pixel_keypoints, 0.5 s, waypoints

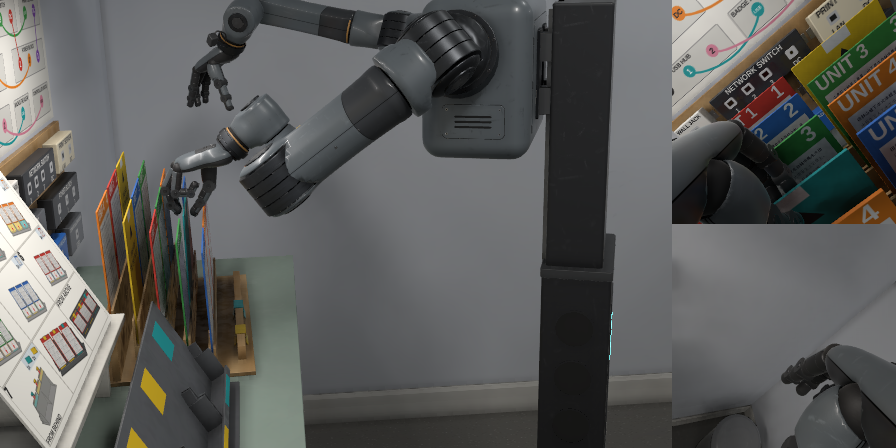R -283 -274 2151, 4 96 28, -75 -16 64, 96, tips 17 -13 122, 29 106 123, 6 107 125, -18 107 121. L -277 -32 1759, -21 95 25, 97 18 16, 14, tips 16 -32 123, 25 -62 125, 6 -62 124, -13 -40 66. Base. Camera 689, -4 -96 -28

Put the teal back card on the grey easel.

R371239500 L362380500357475499344472500t500495500i499506500m500504501r500500500 B500500500
